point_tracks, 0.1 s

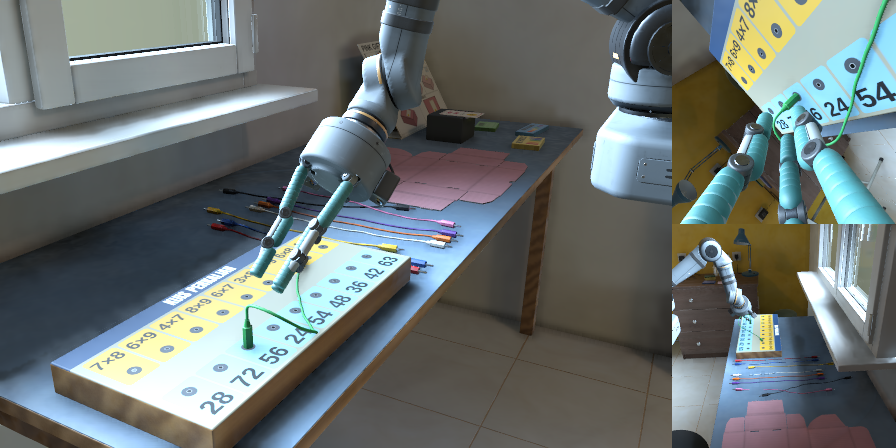R -70 59 751, -49 82 -29, 30 47 83, 24. Camera 430, 0 -94 -35
0: (325.2, 190.5, 0.787)
1: (267.3, 265.9, 0.733)
2: (281.6, 281.3, 0.770)

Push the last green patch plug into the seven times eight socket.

0: (325.1, 175.3, 0.782)
1: (275.6, 257.9, 0.734)
2: (280.7, 266.0, 0.776)
